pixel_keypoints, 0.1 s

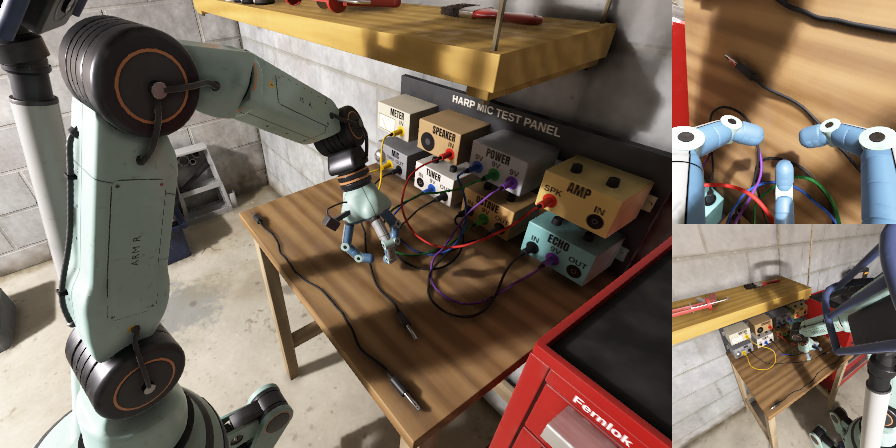R 91 66 704, 35 91 22, -23 -14 96, 36, tips 0 -29 133, 21 12 133, -21 12 133. Base. Camera 535, -6 -80 -60

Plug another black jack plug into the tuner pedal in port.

R531476480558569479544563466t500506500i495498500m504497500 B500500500
